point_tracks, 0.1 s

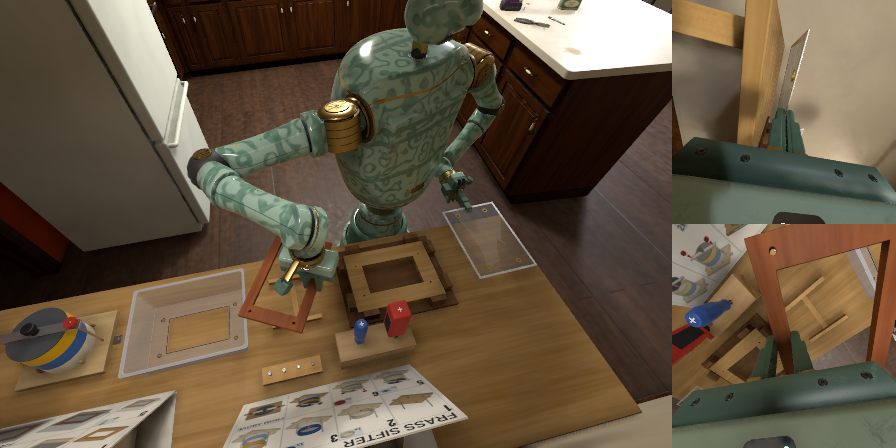R -51 135 704, 2 62 78, -96 -19 18, 20. L 453 -57 1080, 23 78 -59, -2 -60 -80, 0. Base. Camera 854, -2 -62 -78
0: (307.3, 253.9, 0.610)
1: (320.7, 284.9, 0.700)
2: (303.8, 280.8, 0.708)
10: (450.7, 182.2, 1.151)
11: (467.3, 204.7, 1.072)
12: (465.4, 208.5, 1.088)
base: (0.000, 0.000, 0.000)

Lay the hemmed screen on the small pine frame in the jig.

0: (307.3, 253.9, 0.610)
1: (316.5, 283.8, 0.702)
2: (307.8, 281.7, 0.706)
10: (452.9, 176.5, 1.128)
11: (469.9, 199.1, 1.050)
12: (468.0, 203.0, 1.066)
